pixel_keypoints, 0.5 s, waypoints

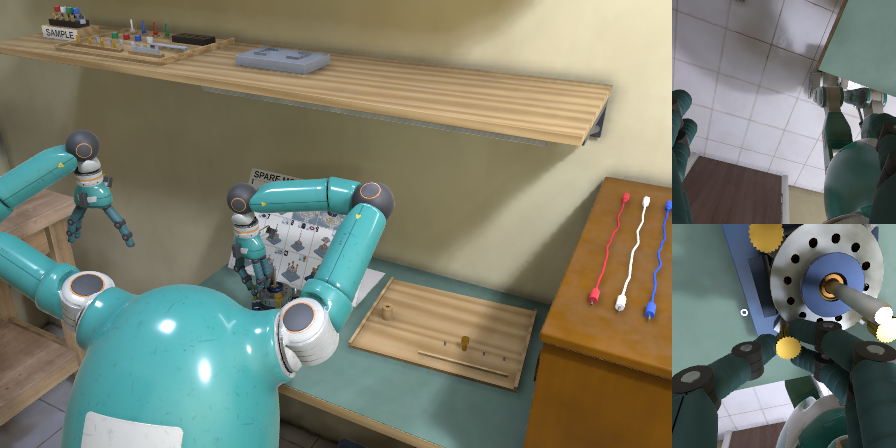R -200 152 1518, 5 89 45, 78 24 -57, 6, tips 0 -12 145, 12 11 146, -12 11 146. L -563 34 1497, 0 89 46, 98 10 -20, 126, tips 0 75 145, 12 -74 147, -12 -74 147. Camera 1815, 0 -89 -46

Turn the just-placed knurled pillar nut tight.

R412528501415590500420594502t500529482i500476487m500474486 L257452500
